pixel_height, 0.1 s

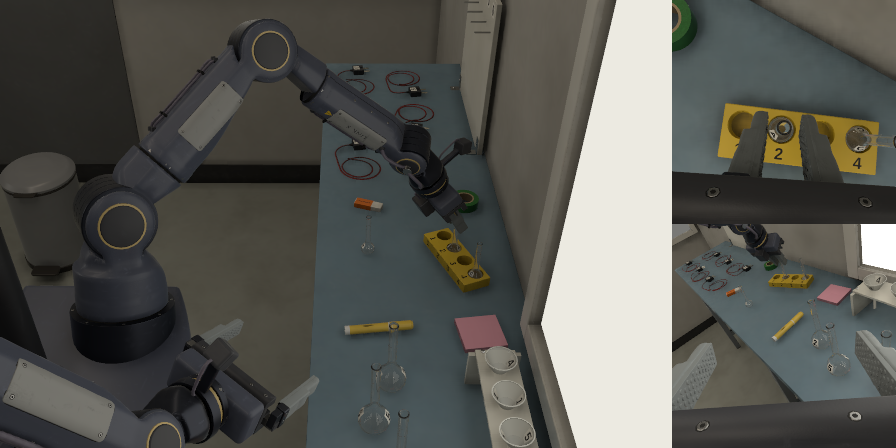R -82 672 610, 50 33 81, 79 22 -57, 110. L 230 869 1138, 47 86 21, 41 0 -91, 24. Camera 956, 0 61 79, 100 0 0

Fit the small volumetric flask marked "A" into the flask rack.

R269356284500500500500 L454219093500500500500
